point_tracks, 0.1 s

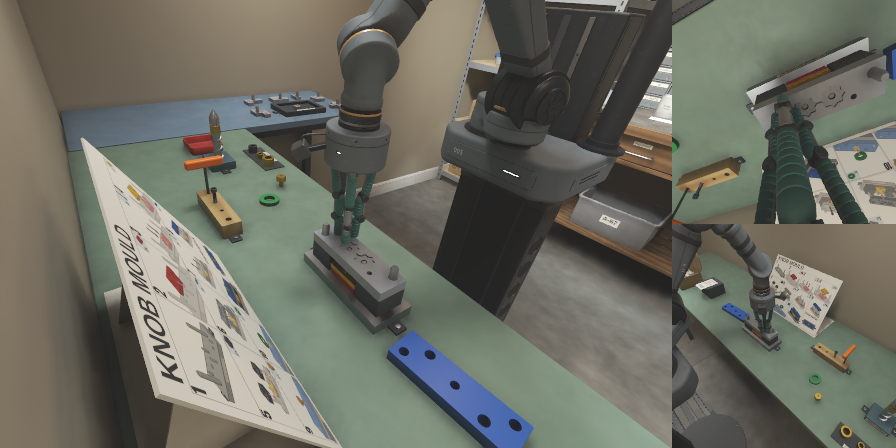R 19 14 634, -8 83 55, 81 38 -45, 20. Base. Camera 1266, 7 -83 -55
0: (352.4, 171.0, 0.568)
1: (336.4, 226.6, 0.643)
2: (354.3, 235.0, 0.625)
base: (0.000, 0.000, 0.000)

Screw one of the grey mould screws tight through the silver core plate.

0: (351.2, 172.7, 0.569)
1: (334.2, 230.3, 0.638)
2: (355.8, 233.8, 0.633)
